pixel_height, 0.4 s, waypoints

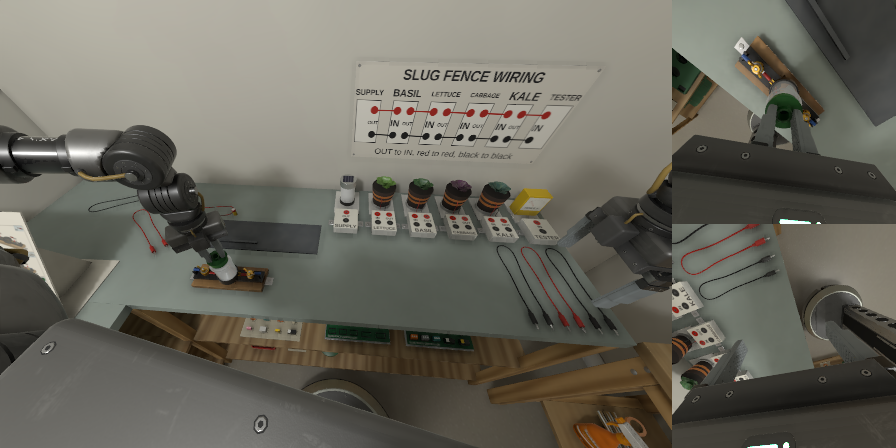R 436 346 202, 0 100 0, -18 0 -98, 110. L -314 488 325, 0 100 0, 88 0 48, 21. Base. Camera 617, 0 75 66, 100 0 0

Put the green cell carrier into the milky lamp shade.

R584268271 L216256118500500500479 B500500500
